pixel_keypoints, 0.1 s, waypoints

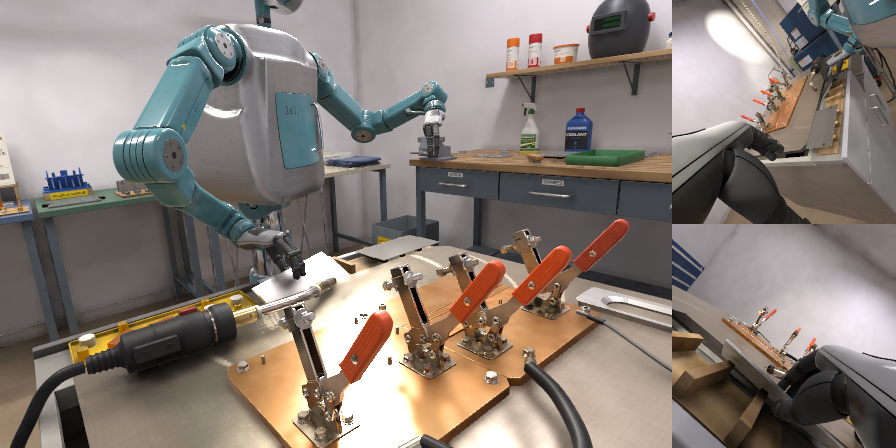R -93 110 872, 50 86 -13, 52 -42 -74, 16, tips 15 48 123, 21 78 125, 4 80 125. L 292 -218 1264, 3 100 7, 17 -7 98, 96, tips 15 12 123, 21 -106 124, 4 -106 125. Base. Camera 1119, -6 -97 -24

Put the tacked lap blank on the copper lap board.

R427505499453580494459573500t500495502i500493500m500493500 L593333500 B500500500
